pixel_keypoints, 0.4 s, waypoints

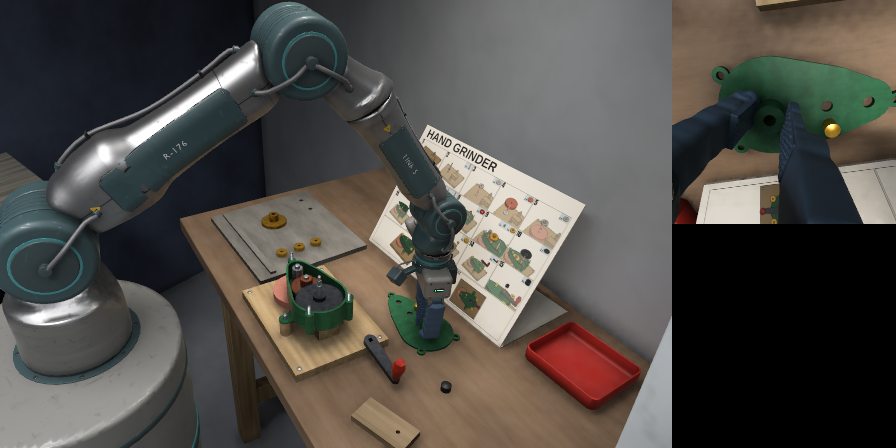R 172 187 1093, 0 84 54, -10 -54 84, 25. Base. Camera 759, 1 -84 -54

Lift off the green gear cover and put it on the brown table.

R593568502591658496584628506 B500500500
